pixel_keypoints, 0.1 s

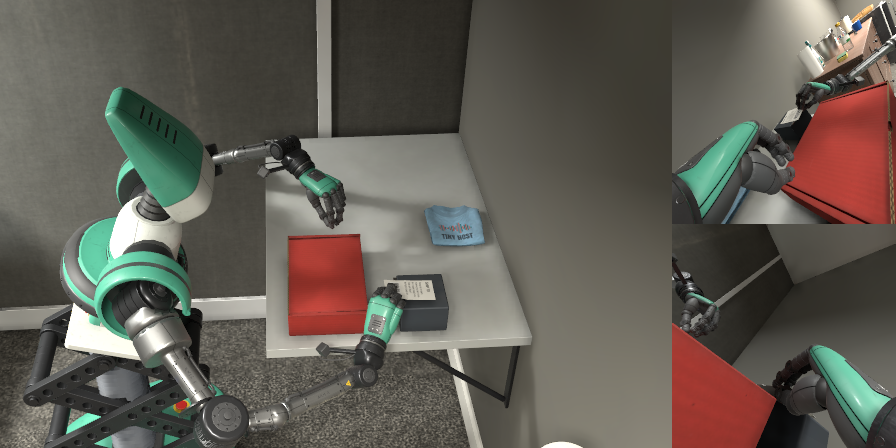R 123 161 1912, 38 -36 85, 10 -90 -42, 0, tips 15 41 124, 24 51 125, 6 52 125, -10 41 58, -21 40 52. L -13 -6 2070, 29 90 31, -65 -5 76, 6, tips 15 -36 124, 23 -57 126, 6 -57 125, -9 -40 66, -21 -39 60. Base. Camera 1381, 0 -79 -61

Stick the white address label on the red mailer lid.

R534635497550605497552594497t502515493i497492496m499491495r500500499l500501499 L479429500491495499496495501t500500500i500500500m500500500r500500500l500500500 B500500500
